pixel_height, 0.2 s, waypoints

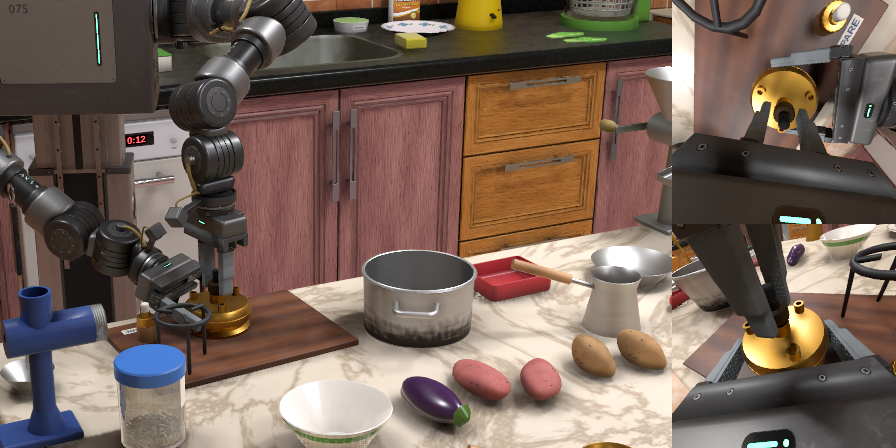R -187 720 1639, 82 33 -46, -49 0 -87, 105. L -183 673 1638, 0 100 0, -64 0 76, 36. Camera 759, 0 33 94, 100 -1 0

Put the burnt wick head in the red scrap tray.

R215309038500500500490 L216282086500554500501
